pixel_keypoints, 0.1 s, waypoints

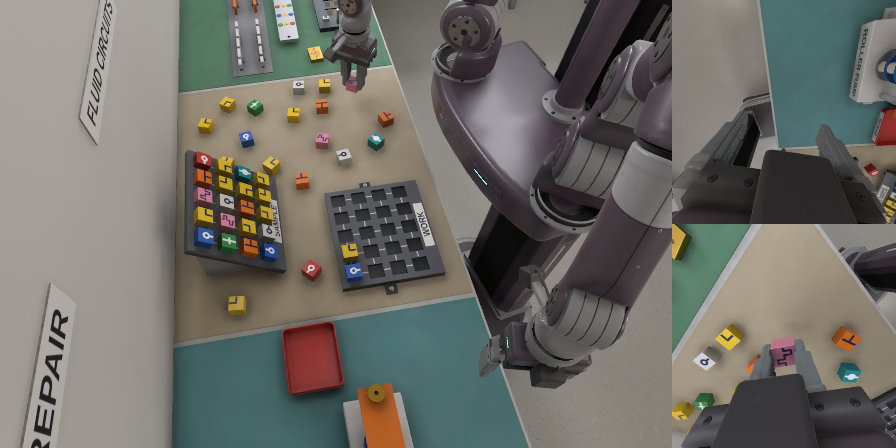R 44 -355 1172, 2 54 84, 89 37 -26, 29. L 270 212 691, 2 53 85, -100 -7 7, 94. Base. Camera 868, -2 -54 -84

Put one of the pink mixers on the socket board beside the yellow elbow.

R514260445511321446518325452 L712676500643709500722719500 B500500500
